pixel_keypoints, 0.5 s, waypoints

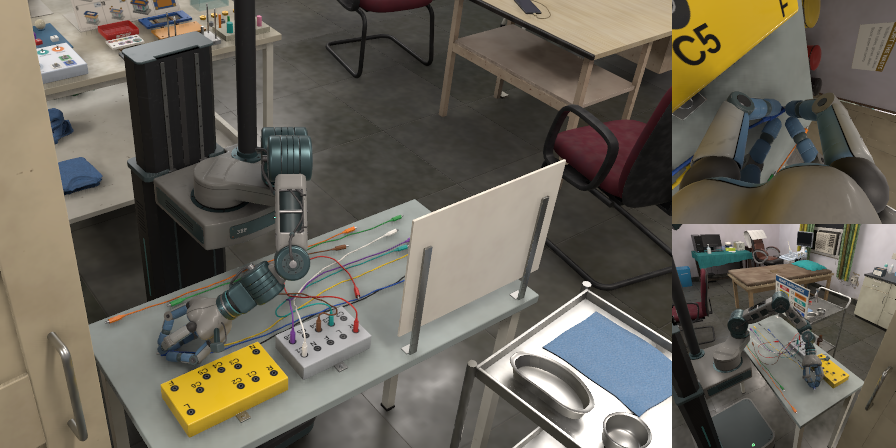R -359 263 1720, -80 54 26, -52 -84 16, 16, tips 0 -19 156, 16 0 156, 0 16 156, -18 0 156. Base. Camera 1289, 5 -80 -60

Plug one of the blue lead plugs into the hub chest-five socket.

R375630494336682495329665494t500501500i500500500m500500500r502500500 B500500500
